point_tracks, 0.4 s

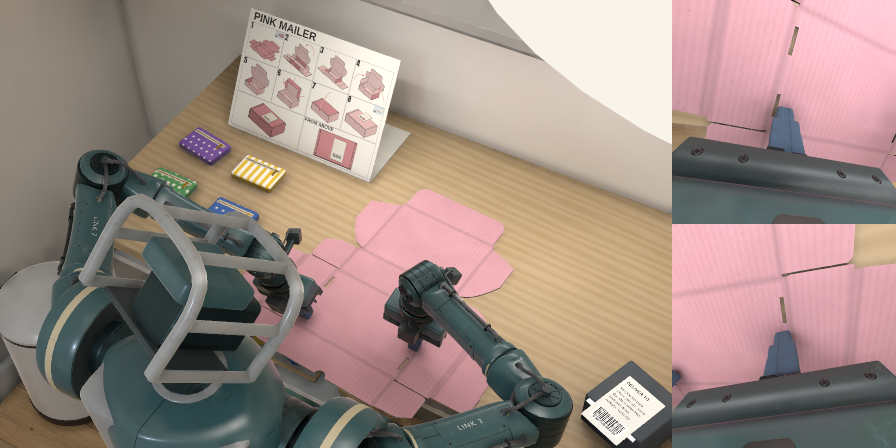R 141 212 1917, 1 55 83, 86 42 -29, 0. L -56 160 1975, 31 51 80, 83 27 -49, 0. Base. Camera 2340, -5 -67 -74
0: (417.9, 309.1, 1.817)
1: (409.2, 339.3, 1.919)
2: (419.1, 344.4, 1.914)
10: (281.5, 279.6, 1.878)
11: (308.8, 311.9, 1.970)
12: (300.0, 308.5, 1.979)
base: (0.000, 0.000, 0.000)

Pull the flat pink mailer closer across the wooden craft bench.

0: (420.3, 307.6, 1.826)
1: (411.1, 338.4, 1.928)
2: (421.1, 343.6, 1.922)
10: (280.9, 286.7, 1.877)
11: (307.6, 319.8, 1.967)
12: (298.5, 316.3, 1.977)
